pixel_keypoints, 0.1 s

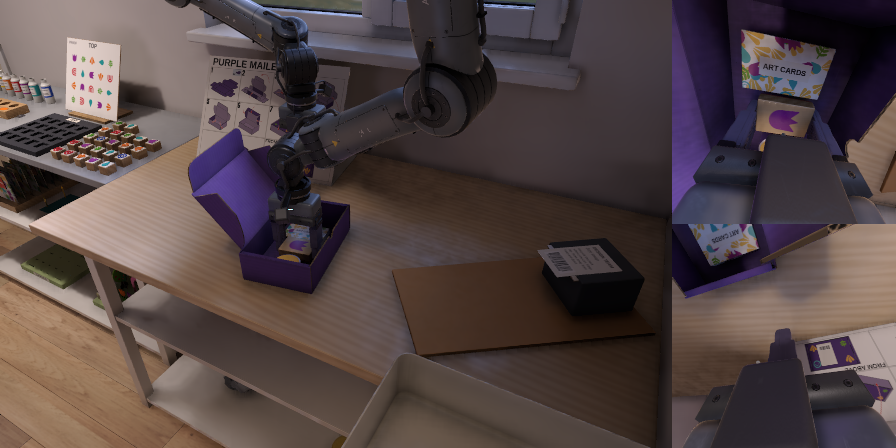R -71 -156 1136, 3 83 55, -91 -21 36, 0. L -78 48 1018, 3 83 55, 94 16 -30, 69. Base. Camera 619, -3 -83 -55

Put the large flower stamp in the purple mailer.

R465324500 L457458500485540499441526502 B500500500
